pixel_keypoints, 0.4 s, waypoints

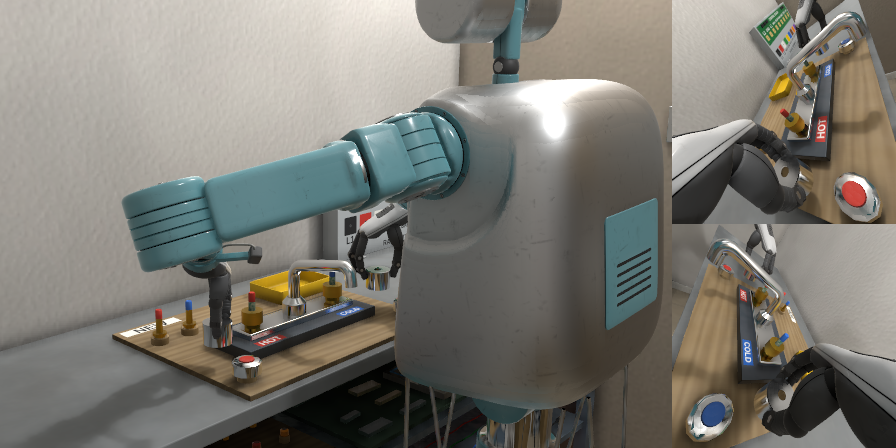R 84 93 1606, 0 97 23, -100 2 -7, 41, tips 15 19 124, 24 75 126, 7 75 125. L -190 162 1316, 0 97 23, 4 23 -97, 41, tips 16 -19 124, 23 -74 125, 6 -75 125. Base. Camera 546, 0 -97 -23

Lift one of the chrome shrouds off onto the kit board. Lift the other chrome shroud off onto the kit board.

R542513507552600506530601507t501515497i499491499m500492498 L380581507382694513384677501t501485497i499507499m500508498 B500500500
